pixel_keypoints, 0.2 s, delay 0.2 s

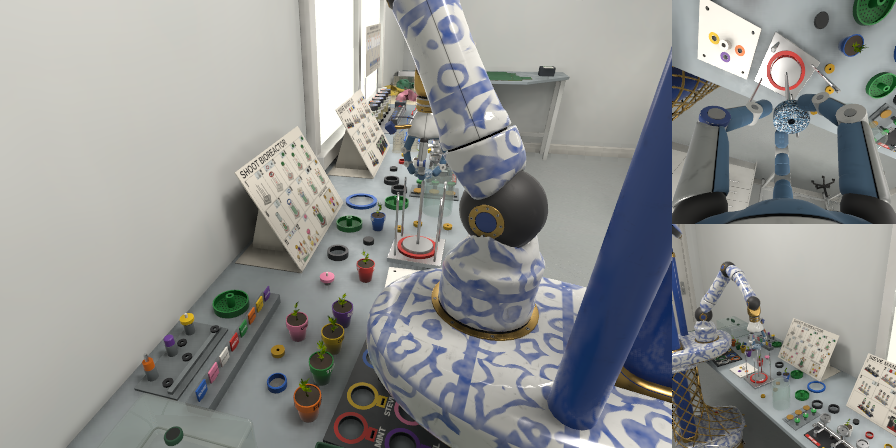R 214 -129 972, 2 87 49, 32 -47 83, 39, tips 0 -24 144, 27 11 146, -27 12 146. Base. Camera 602, -2 -88 -48

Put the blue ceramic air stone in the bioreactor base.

R590353503584430510587420497t500500500i489498496m511498497 B500500500
